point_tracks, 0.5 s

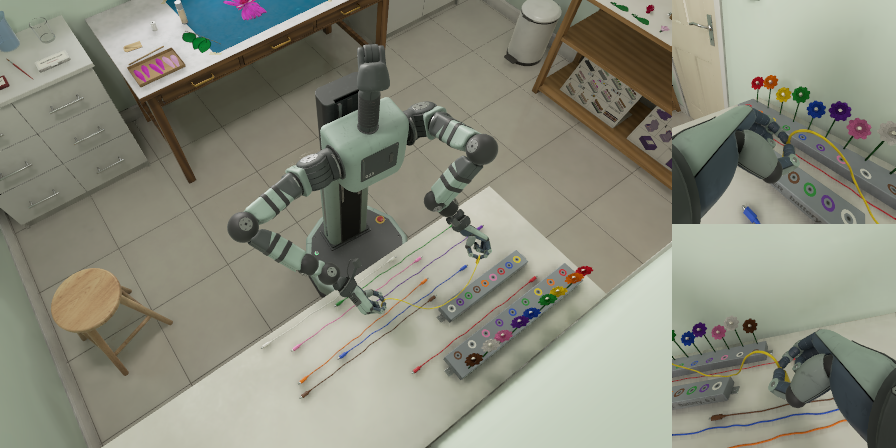R 154 247 1470, 87 11 48, 18 84 -51, 0, tips 14 30 90, 16 44 92, 5 37 55, -9 35 49. L 469 116 1541, 2 100 0, -100 2 1, 0, tips 14 -30 91, 16 -45 92, 6 -37 55, -8 -36 49. Base. Camera 1570, -3 -50 -86
0: (351.6, 300.8, 1.412)
1: (383.6, 299.0, 1.475)
2: (385.1, 305.0, 1.465)
3: (0.014, 0.030, 0.090)
4: (0.016, 0.044, 0.092)
5: (0.005, 0.037, 0.055)
6: (-0.009, 0.035, 0.049)
10: (477.5, 221.7, 1.541)
11: (475.2, 258.4, 1.541)
12: (481.3, 258.3, 1.541)
13: (0.014, -0.030, 0.091)
14: (0.016, -0.045, 0.092)
15: (0.006, -0.037, 0.055)
16: (-0.008, -0.036, 0.049)
base: (0.000, 0.000, 0.000)

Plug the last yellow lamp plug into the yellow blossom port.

0: (352.1, 300.4, 1.412)
1: (384.1, 298.6, 1.475)
2: (385.5, 304.6, 1.465)
3: (0.015, 0.034, 0.089)
4: (0.016, 0.040, 0.090)
5: (0.005, 0.037, 0.056)
6: (-0.009, 0.035, 0.048)
10: (478.0, 221.4, 1.542)
11: (475.6, 258.1, 1.541)
12: (481.7, 258.0, 1.541)
13: (0.015, -0.034, 0.089)
14: (0.017, -0.041, 0.090)
base: (-0.008, 0.120, 0.073)
